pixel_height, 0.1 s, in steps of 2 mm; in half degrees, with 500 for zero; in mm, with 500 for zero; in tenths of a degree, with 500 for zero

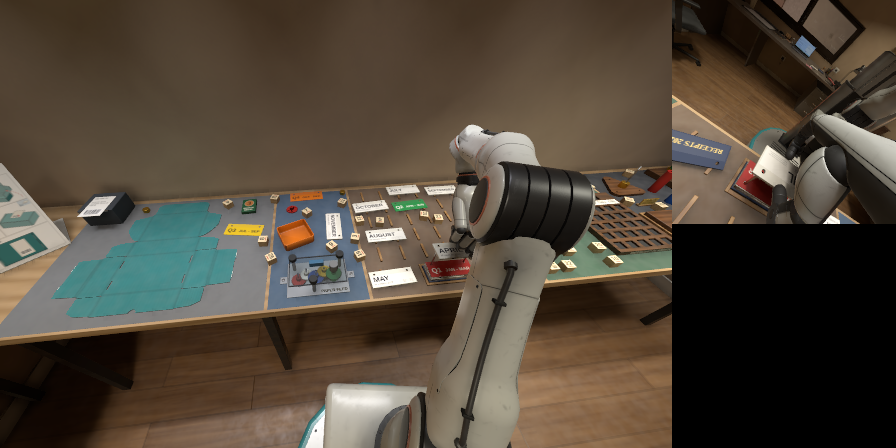R 376 561 473, -3 100 -1, 10 -1 -100, 30, tips 22 32 157, 23 101 158, 9 64 89, -15 61 80, -31 59 72. Base. Camera 1433, 0 69 72, 100 0 0

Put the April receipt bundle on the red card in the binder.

R463250435500499500485t500508498i501492497m500499501r500500499l501499500 B500500500
